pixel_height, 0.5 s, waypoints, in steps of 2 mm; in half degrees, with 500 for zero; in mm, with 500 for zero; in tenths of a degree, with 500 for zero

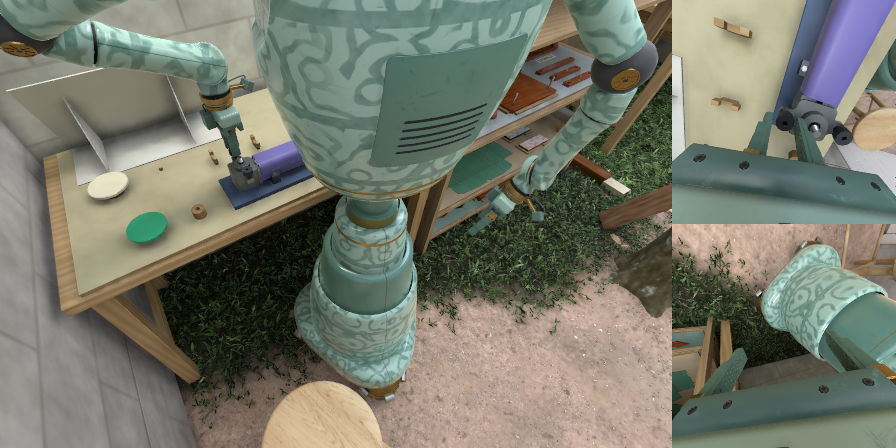R 409 764 632, -46 89 -4, -56 -32 -76, 110. L -268 530 691, -1 100 1, 59 1 -81, 31. Base. Camera 1408, -1 77 64, 100 1 0

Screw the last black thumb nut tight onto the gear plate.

R477222322 L232146439500419500500 B500500500
